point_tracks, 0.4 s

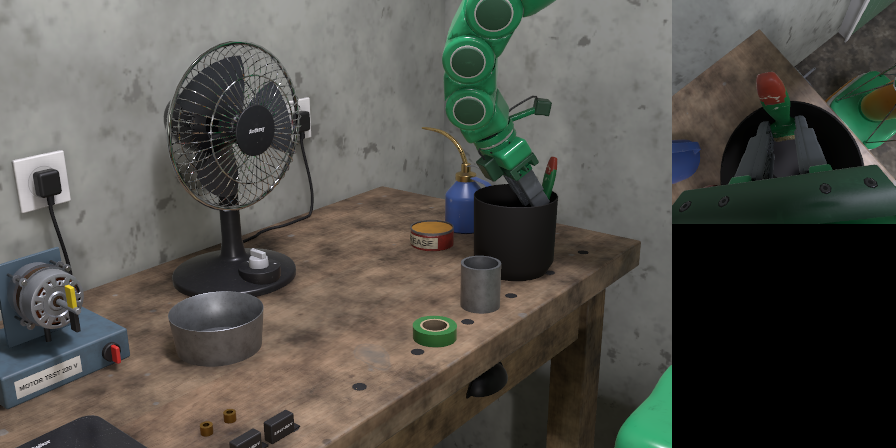R 328 -43 1342, 55 72 42, 30 29 -91, 27. Camera 523, -4 -95 -32
0: (498.4, 142.1, 1.292)
1: (524.7, 193.7, 1.363)
2: (539.6, 201.1, 1.320)

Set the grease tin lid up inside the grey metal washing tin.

0: (479.4, 113.6, 1.275)
1: (504.8, 167.0, 1.350)
2: (522.0, 174.2, 1.302)
